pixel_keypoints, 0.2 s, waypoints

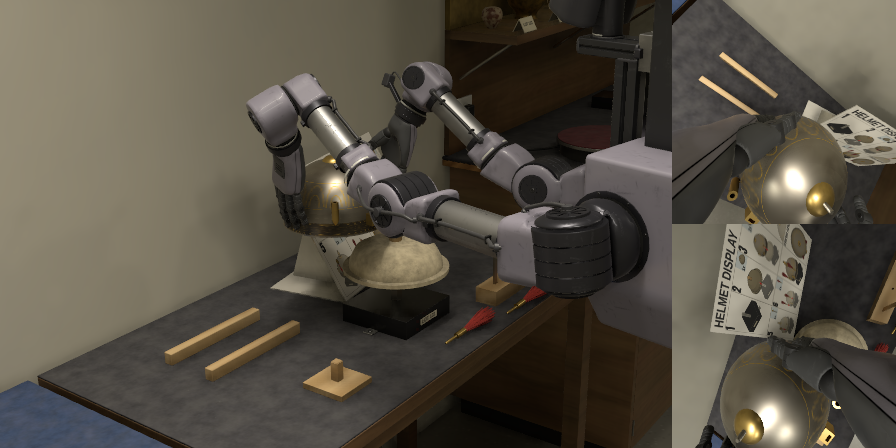R 39 -111 1977, -82 53 -21, 23 65 73, 43, tips 69 88 86, 30 140 101, 5 153 103, -20 142 100, -44 119 89. L -38 -91 1923, 68 12 73, 46 -84 -29, 43, tips 69 -88 86, 30 -140 101, 5 -152 104, -20 -142 101, -44 -119 89. Base. Camera 1674, -3 -94 -34

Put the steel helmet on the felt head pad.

R560376497508400496511428489i500500500m500467524r503471520l500501500 L442416509494405507484437506i500497496m500532523r503527519l500500499 B494495491
